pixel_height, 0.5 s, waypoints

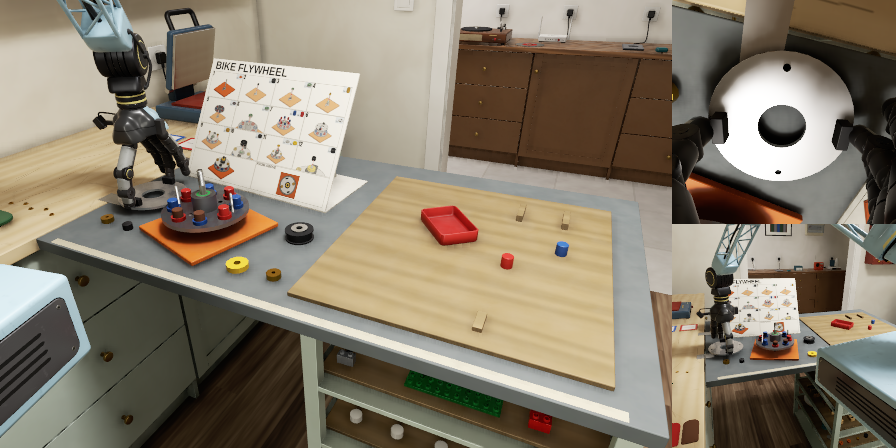R -427 433 1007, 0 100 2, 28 -2 96, 128, tips 0 -78 176, 30 97 176, 0 73 179, -30 95 176. Camera 474, -1 48 88, 100 2 0

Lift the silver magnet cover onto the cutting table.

R151185033500500500485t500519503i500500500m500471501r500501500
